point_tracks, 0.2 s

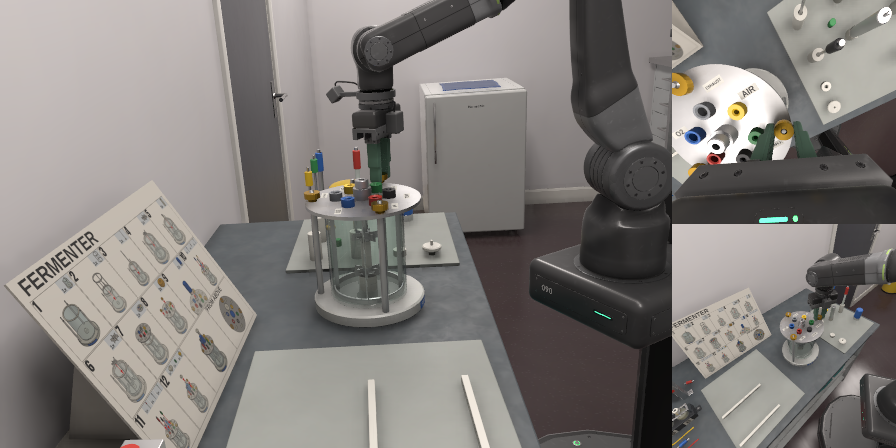R 81 -93 1145, 8 94 32, 48 -32 82, 26. Base. Camera 512, -8 -94 -32
0: (375.6, 107.0, 1.106)
1: (373.8, 175.7, 1.126)
2: (384.4, 169.4, 1.164)
base: (0.000, 0.000, 0.000)

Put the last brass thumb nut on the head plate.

0: (375.8, 107.2, 1.107)
1: (370.1, 174.7, 1.135)
2: (388.4, 170.4, 1.156)
